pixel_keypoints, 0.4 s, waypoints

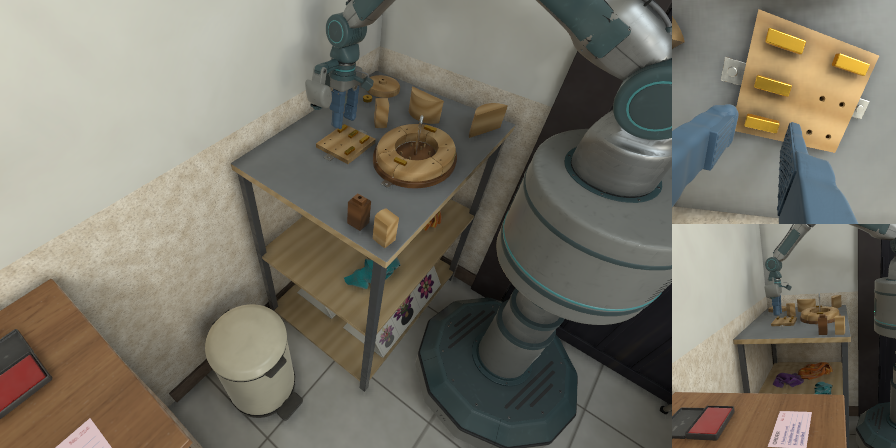R 6 -285 1132, -8 73 68, -64 49 -60, 43. Base. Camera 705, 0 -67 -75

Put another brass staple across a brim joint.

R506298519509352517495363517 B500500500
